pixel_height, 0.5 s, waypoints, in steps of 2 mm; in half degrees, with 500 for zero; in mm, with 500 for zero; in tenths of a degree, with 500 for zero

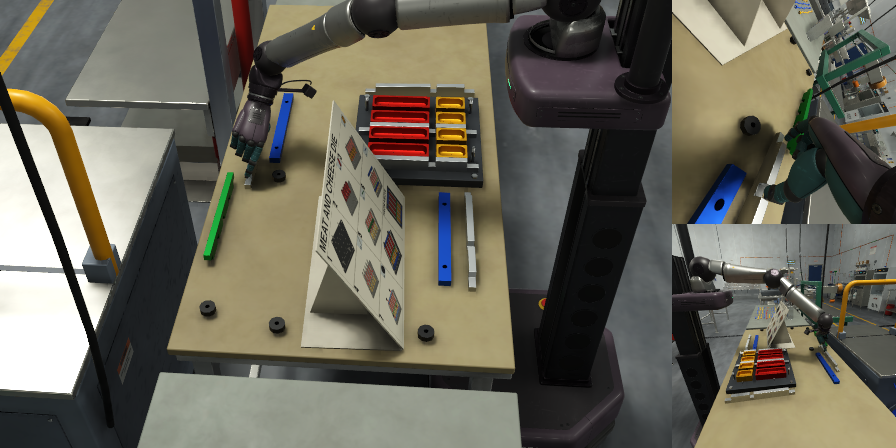R -232 1169 1419, -29 96 3, -10 0 -100, 51, tips 15 2 125, 15 92 125, 6 43 74, -10 40 66, -21 39 59. Base. Camera 2058, -2 70 72, 100 3 0

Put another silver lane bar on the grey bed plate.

R251162439500500500499t500499500i500494500m500500500r500499499l500500500 B500500500
